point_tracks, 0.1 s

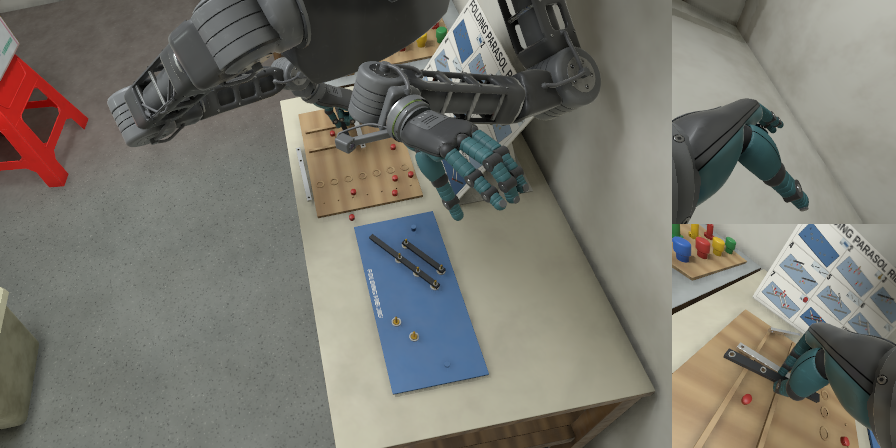R 19 -260 1372, 11 56 82, 98 -20 0, 1, tips 15 34 125, 16 57 126, 7 44 68, -10 41 61. L 173 -23 656, 53 85 2, -22 12 97, 96, tips 15 12 123, 21 -106 124, 4 -106 125, -13 -107 122. Base. Camera 1048, -11 -56 -82
0: (337.4, 85.1, 1.274)
1: (338.4, 122.0, 1.372)
2: (346.6, 120.4, 1.372)
3: (0.015, 0.034, 0.125)
4: (0.016, 0.057, 0.126)
5: (0.007, 0.044, 0.068)
6: (-0.010, 0.041, 0.061)
10: (424.1, 121.2, 0.654)
11: (455.5, 211.2, 0.712)
12: (500.5, 196.6, 0.600)
13: (0.015, 0.012, 0.123)
14: (0.021, -0.106, 0.124)
15: (0.004, -0.106, 0.125)
16: (-0.013, -0.107, 0.122)
base: (0.000, 0.000, 0.000)

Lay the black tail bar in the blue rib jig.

0: (340.0, 89.3, 1.244)
1: (341.3, 126.8, 1.342)
2: (349.1, 125.1, 1.342)
3: (0.015, 0.041, 0.122)
4: (0.017, 0.050, 0.124)
10: (424.0, 121.3, 0.654)
11: (455.4, 211.3, 0.712)
12: (500.4, 196.7, 0.600)
